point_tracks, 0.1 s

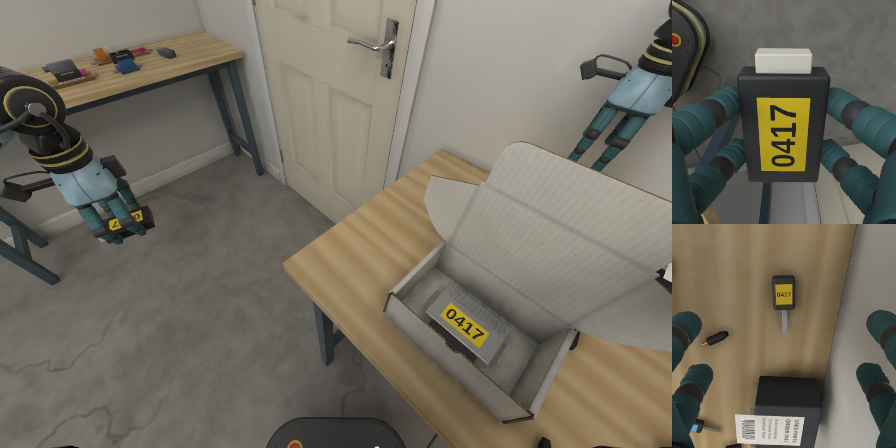R 470 -140 499, 0 64 77, 68 -56 47, 95, tips 19 -56 131, 19 56 131, -19 56 131, -19 -55 131. L -376 -3 492, 0 64 77, -51 -66 55, 42, tips 19 28 131, 19 -29 131, -19 -29 131, -19 29 131. Base. Head 0 50. Camera 496, 0 -64 -77
0: (651.5, 77.0, 0.407)
1: (585.4, 160.7, 0.472)
2: (600.4, 133.2, 0.527)
3: (0.019, -0.056, 0.131)
4: (0.019, 0.056, 0.131)
5: (-0.019, 0.056, 0.131)
6: (-0.019, -0.055, 0.131)
10: (76.9, 167.8, 0.400)
11: (123.5, 210.2, 0.509)
12: (126.8, 232.7, 0.475)
13: (0.019, 0.028, 0.131)
14: (0.019, -0.029, 0.131)
15: (-0.019, -0.029, 0.131)
16: (-0.019, 0.029, 0.131)
base: (0.000, 0.000, 0.000)
head: (0.000, 0.872)

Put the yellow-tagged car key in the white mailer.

0: (648.0, 83.3, 0.413)
1: (583.4, 164.8, 0.479)
2: (598.1, 137.8, 0.531)
3: (0.019, -0.054, 0.131)
4: (0.019, 0.053, 0.131)
5: (-0.019, 0.053, 0.131)
6: (-0.019, -0.053, 0.131)
10: (85.5, 166.6, 0.400)
11: (130.1, 212.1, 0.504)
12: (134.2, 228.6, 0.479)
13: (0.019, 0.009, 0.125)
14: (0.019, 0.003, 0.118)
15: (-0.019, 0.004, 0.118)
16: (-0.019, -0.003, 0.119)
